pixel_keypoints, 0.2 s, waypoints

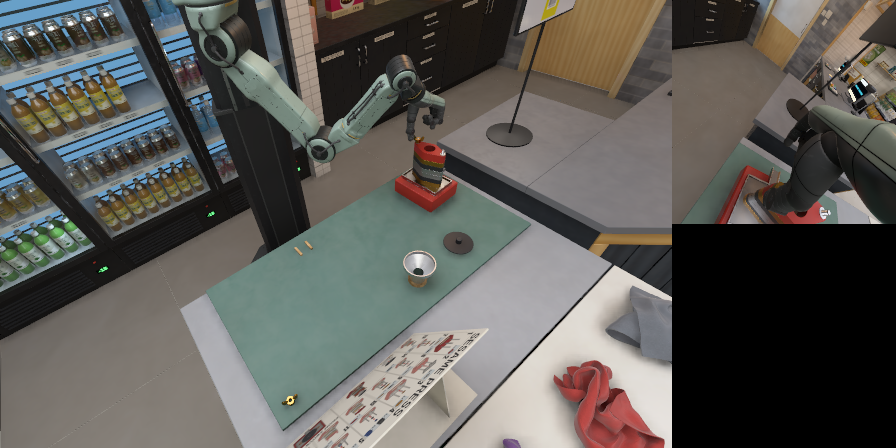R 288 -313 1109, 10 69 72, 82 -47 33, 53, tips 18 5 148, 20 103 150, 8 52 89, -13 48 79. Base. Camera 1685, -10 -69 -72

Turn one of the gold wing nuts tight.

R591304508581360510595350505t505502501m500500499r500501499 B500500501
